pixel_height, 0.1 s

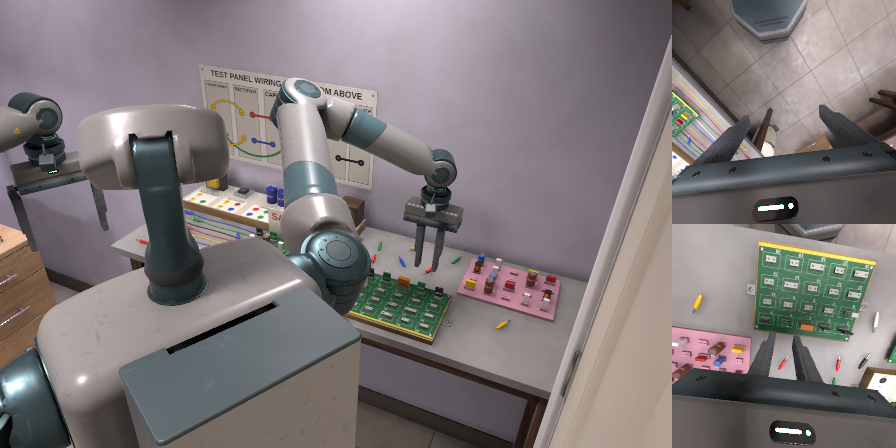R 239 740 1055, 0 100 0, -90 0 43, 32. L -547 584 920, 0 100 0, -80 0 -61, 128. Base. Camera 837, 1 51 86, 100 -2 0

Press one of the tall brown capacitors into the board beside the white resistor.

R453264097501501499500 L069233254500500500500 B500500500
